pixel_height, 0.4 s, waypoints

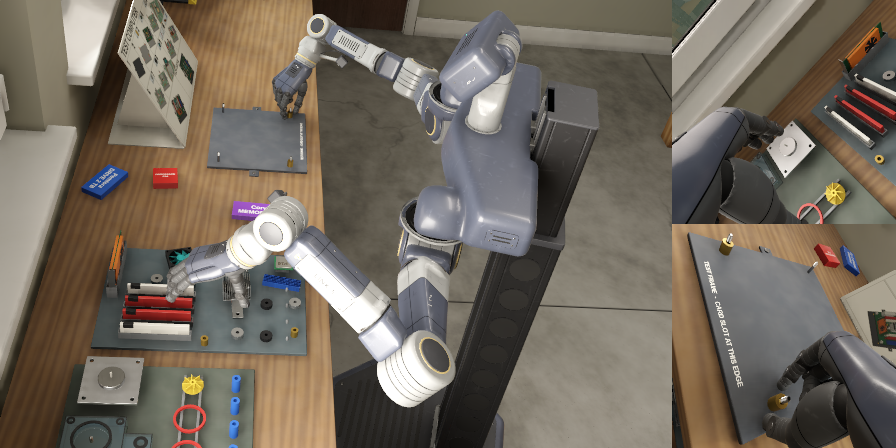R 17 1270 1879, -1 100 0, -67 -1 -74, 14, tips 15 26 124, 16 67 126, 7 42 66, -10 40 59, -22 41 53. L -97 1046 979, 0 100 0, 98 0 -20, 96, tips 15 12 123, 21 -106 124, 4 -106 125, -13 -107 122, -28 -104 102. Base. Camera 1293, 7 66 75, 99 -11 0

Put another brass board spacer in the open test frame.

R290104047500500500503t500499500i500503500m499501507r500500506l500499504 L210293248 B500500500
